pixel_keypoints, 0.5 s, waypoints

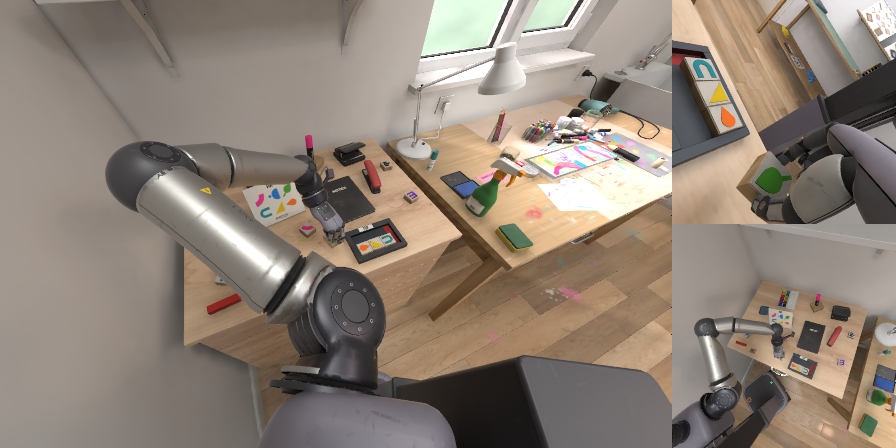R -7 33 624, -1 62 78, 66 59 -46, 22, tips 13 15 104, 13 62 106, 6 38 53, -8 36 47. Base. Head -83 52. Camera 1409, 0 -62 -79

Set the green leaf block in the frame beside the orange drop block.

R519463554512505531520505562t501518496i501483496m500500500r500500500 B500500500
